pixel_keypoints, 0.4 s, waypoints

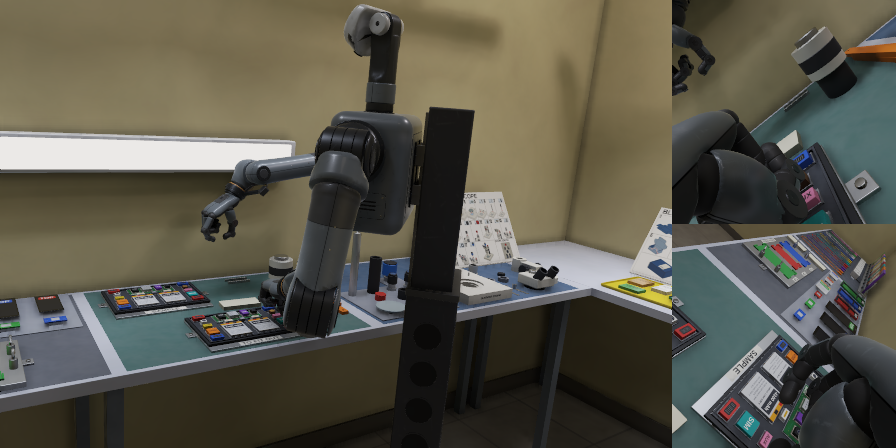R -339 47 1641, -8 97 21, -76 8 -65, 16, tips 17 24 107, 26 69 109, 6 44 74, -13 40 67. L -164 233 1514, -27 81 51, 46 58 -67, 0, tips 36 -63 79, 21 -15 92, 6 -44 75, -13 -40 67. Base. Camera 588, 8 -97 -21

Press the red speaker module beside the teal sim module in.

R383462500389522502375524499t500500500i501500500m500500500r500500500 L448579500439635500436627500t492521509i502467524m500500500r500500500 B500500500
